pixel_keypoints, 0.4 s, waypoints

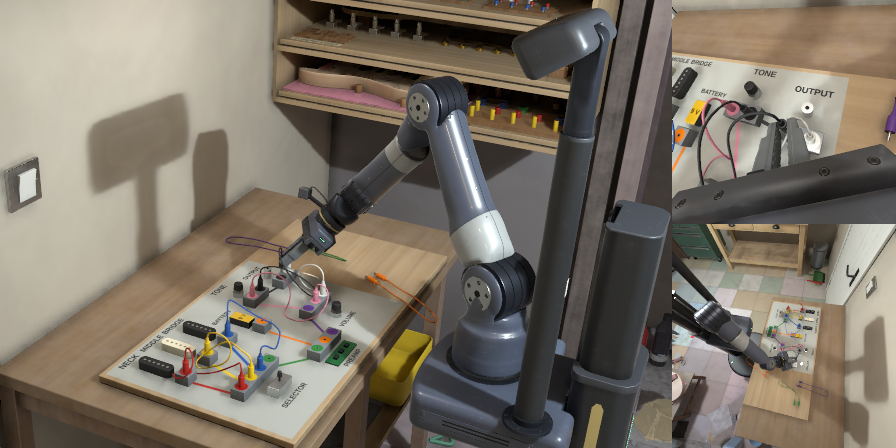R -113 79 2041, -74 64 23, -9 -43 90, 11. Base. Camera 1035, 5 -90 -43

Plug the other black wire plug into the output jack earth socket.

R488507501450560503449554499 B500500500
